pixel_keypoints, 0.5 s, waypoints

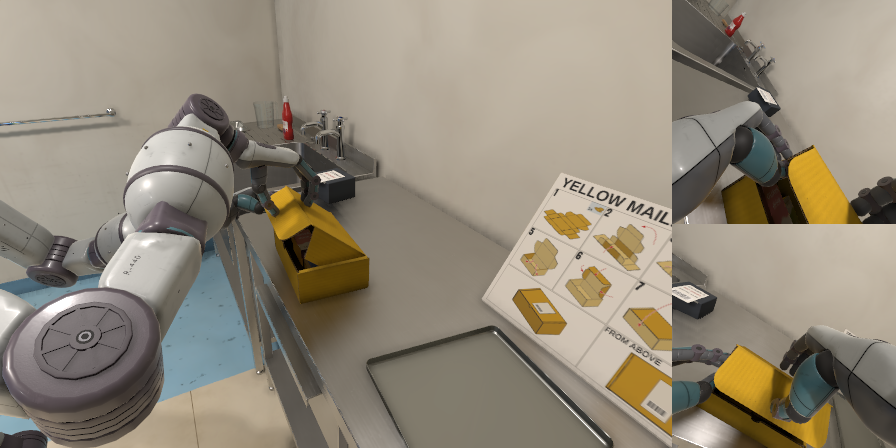R -102 -48 832, 22 82 53, 89 -39 23, 54, tips 21 21 153, 30 95 154, 6 95 154. L -131 -45 962, 99 14 -2, -8 41 -91, 4, tips 20 -43 153, 30 -65 154, 6 -71 154. Base. Camera 523, -2 -89 -46

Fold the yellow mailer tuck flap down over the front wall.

R437394502437478500470457502t500500501i500499500 L402462499447475495448469502t500501500i500499500m500499500 B500500500
